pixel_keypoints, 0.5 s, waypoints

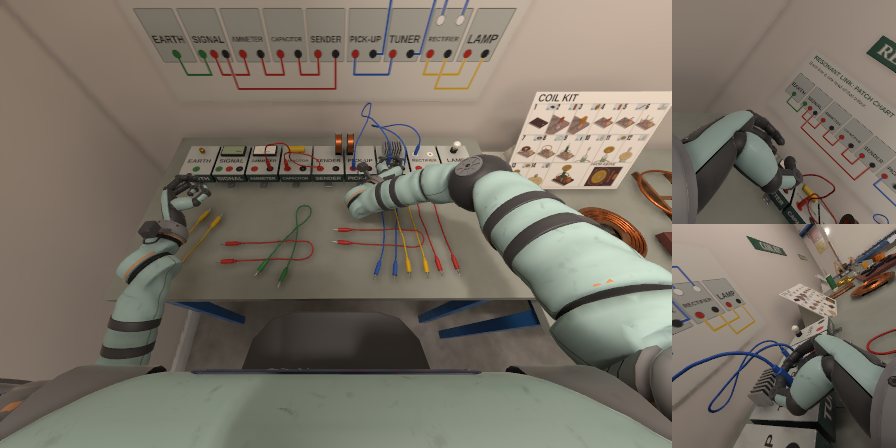R 163 -208 689, 0 -81 59, 100 -1 0, 0, tips 15 30 89, 16 47 91, 5 38 53. L -291 -95 490, 65 -66 38, 76 56 -32, 11, tips 15 -23 90, 14 -57 91, 5 -37 62. Base. Head 0 55. Camera 576, 0 -50 -87

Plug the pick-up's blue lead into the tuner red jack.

R558437501548397502555397502t504518489i504481486m500500500 L315486500372440498362427502t500500500i499499500m500500499 B500500500 E500499
